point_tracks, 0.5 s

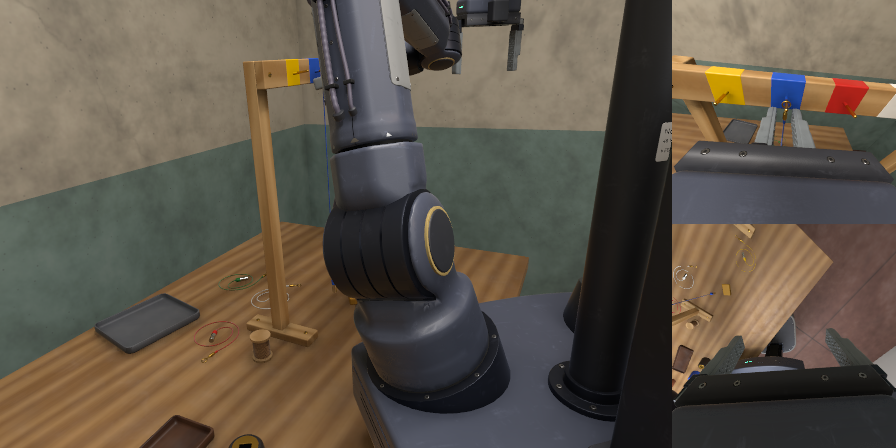R 293 -310 886, 5 94 34, 97 -13 21, 110. L -22 -266 847, -85 13 52, 46 -33 83, 20. Base. Camera 1298, -5 -94 -34
0: (487.8, -2.5, 0.845)
1: (453.5, 67.0, 0.872)
2: (513.1, 63.5, 0.899)
10: (380.8, 61.5, 0.785)
11: (328.4, 80.8, 0.863)
12: (318.3, 82.2, 0.831)
base: (0.000, 0.000, 0.000)

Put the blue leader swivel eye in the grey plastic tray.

0: (488.0, -2.4, 0.845)
1: (453.6, 67.0, 0.873)
2: (513.2, 63.5, 0.899)
10: (381.0, 61.5, 0.785)
11: (326.2, 81.1, 0.855)
12: (321.1, 81.8, 0.839)
